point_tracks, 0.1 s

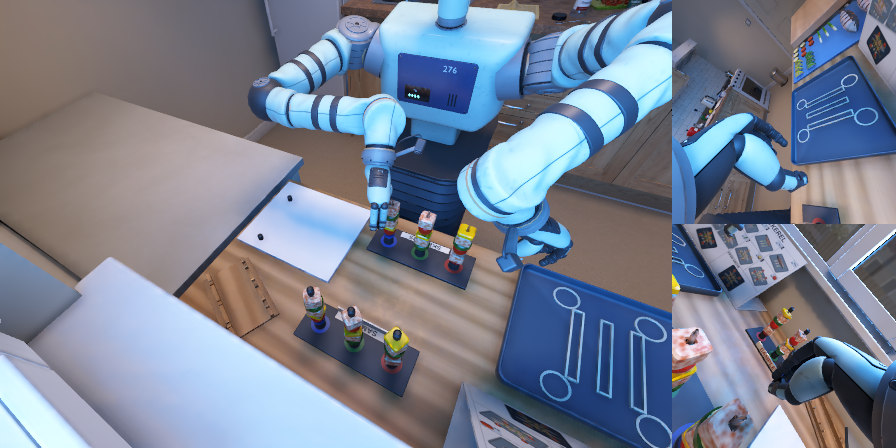R 88 -3 628, 5 74 68, -21 67 -71, 4, tips 13 30 104, 18 46 105, 4 49 105. L 300 61 484, 8 60 80, -100 9 3, 27, tips 13 -12 105, 13 -67 105, 5 -37 62. Base. Camera 634, -8 -63 -77
0: (381.6, 171.5, 0.547)
1: (379.0, 217.5, 0.637)
2: (377.7, 225.5, 0.619)
3: (0.013, 0.030, 0.104)
4: (0.018, 0.046, 0.105)
5: (0.004, 0.049, 0.105)
10: (565.7, 213.8, 0.388)
11: (510.9, 262.9, 0.485)
12: (541.6, 260.4, 0.483)
13: (0.013, -0.012, 0.105)
14: (0.013, -0.067, 0.105)
15: (0.005, -0.037, 0.062)
base: (0.000, 0.000, 0.000)

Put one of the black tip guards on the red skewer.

0: (410.8, 166.4, 0.521)
1: (404.4, 214.0, 0.613)
2: (403.9, 221.0, 0.599)
3: (0.013, 0.036, 0.103)
4: (0.018, 0.043, 0.104)
5: (0.004, 0.044, 0.103)
10: (565.9, 214.0, 0.389)
11: (511.0, 263.0, 0.485)
12: (541.8, 260.5, 0.483)
13: (0.013, -0.011, 0.105)
